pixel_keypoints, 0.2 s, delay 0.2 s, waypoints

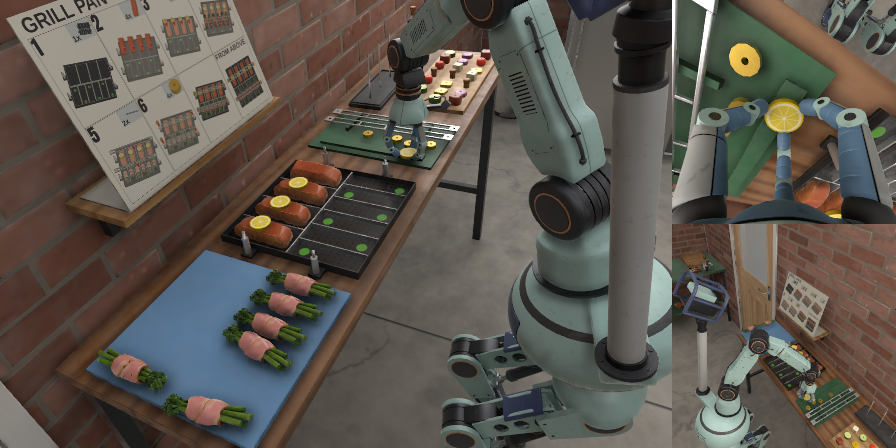R 187 -189 1278, 10 78 62, -48 58 -66, 42, tips 0 -29 146, 25 14 146, -26 15 146. Base. Camera 692, -10 -78 -62

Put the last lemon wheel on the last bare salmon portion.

R564309484568369482561382489t500505499i493496498m506497498 B500500500
